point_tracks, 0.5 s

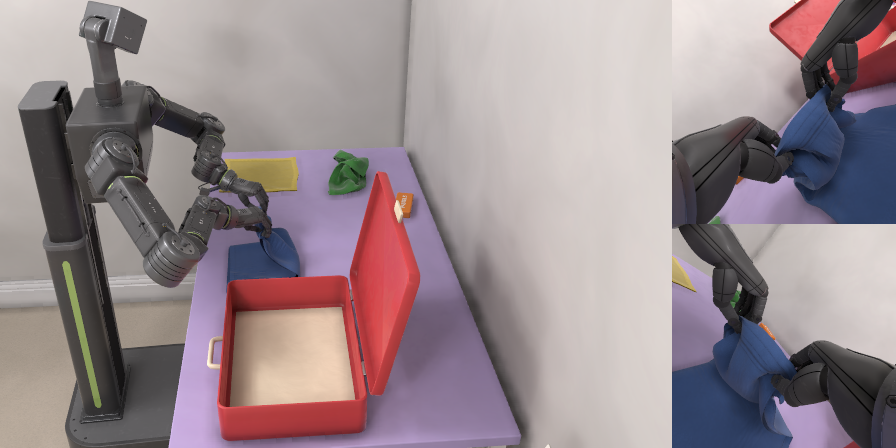R -204 24 1903, 36 67 65, 77 -61 20, 0, tips 23 44 99, 18 56 106, 3 41 101, -11 44 102, -23 45 92. L -218 -32 1998, 41 84 36, -87 24 43, 0, tips 18 -45 99, 18 -54 107, 3 -41 102, -11 -43 102, -24 -45 92. Base. Camera 1097, 0 -86 -51
0: (240.8, 201.6, 1.825)
1: (257.7, 234.0, 1.901)
2: (263.4, 229.5, 1.905)
3: (0.023, 0.044, 0.099)
4: (0.018, 0.056, 0.106)
5: (0.003, 0.041, 0.101)
6: (-0.011, 0.044, 0.102)
7: (-0.023, 0.045, 0.092)
10: (240.0, 175.7, 1.955)
11: (256.2, 212.7, 2.002)
12: (262.0, 211.0, 1.994)
13: (0.018, -0.045, 0.099)
14: (0.018, -0.054, 0.107)
15: (0.003, -0.041, 0.102)
16: (-0.011, -0.043, 0.102)
17: (-0.024, -0.045, 0.092)
base: (0.000, 0.000, 0.000)

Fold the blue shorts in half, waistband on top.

0: (227.2, 213.4, 1.833)
1: (245.9, 243.9, 1.911)
2: (251.5, 239.2, 1.914)
3: (0.018, 0.065, 0.085)
4: (0.016, 0.030, 0.095)
5: (0.004, 0.039, 0.100)
10: (227.1, 186.2, 1.969)
11: (245.0, 222.4, 2.013)
12: (250.5, 220.5, 2.004)
13: (0.018, -0.065, 0.086)
14: (0.017, -0.028, 0.095)
15: (0.004, -0.040, 0.101)
16: (-0.011, -0.042, 0.102)
